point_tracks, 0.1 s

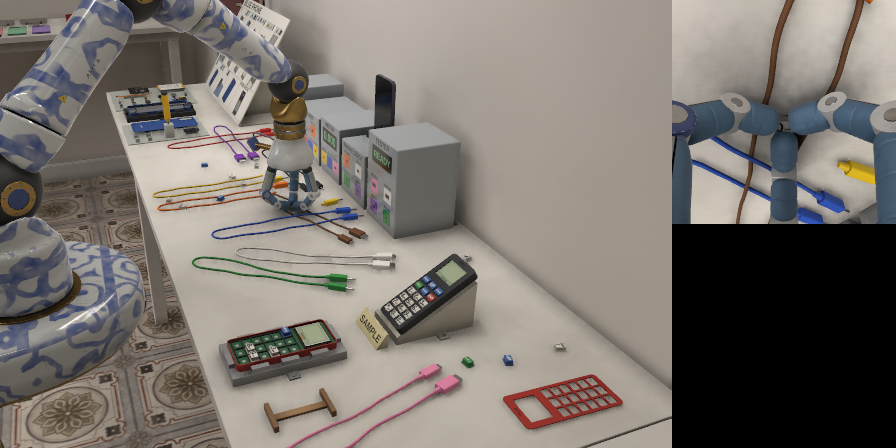R -86 -31 1317, 0 90 44, 89 -20 40, 8, tips 0 -12 132, 11 6 132, -10 6 132. Base. Camera 567, 0 -89 -45
0: (289.3, 149.0, 1.264)
1: (284.4, 208.3, 1.312)
2: (297.7, 205.6, 1.323)
3: (0.000, -0.012, 0.132)
4: (0.011, 0.006, 0.132)
5: (-0.010, 0.006, 0.132)
base: (0.000, 0.000, 0.000)

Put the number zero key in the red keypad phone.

0: (289.1, 146.0, 1.256)
1: (286.1, 205.3, 1.306)
2: (295.6, 203.5, 1.313)
3: (0.000, -0.005, 0.128)
4: (0.001, 0.001, 0.125)
5: (0.000, 0.000, 0.125)
